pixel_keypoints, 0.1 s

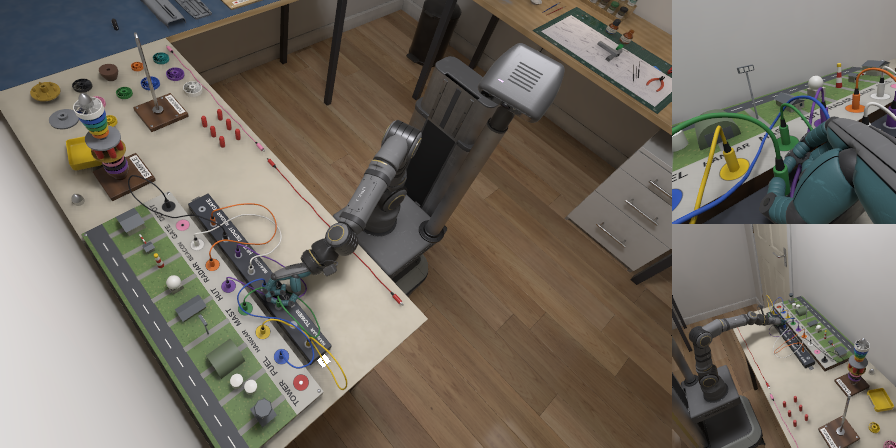R -136 192 983, -25 97 6, -97 -25 -1, 2, tips 16 29 90, 15 49 91, 5 38 53. Base. Camera 987, 13 -53 -84

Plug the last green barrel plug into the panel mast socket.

R454548500445622500439619500t500508496i502492496m500500500 B500500500
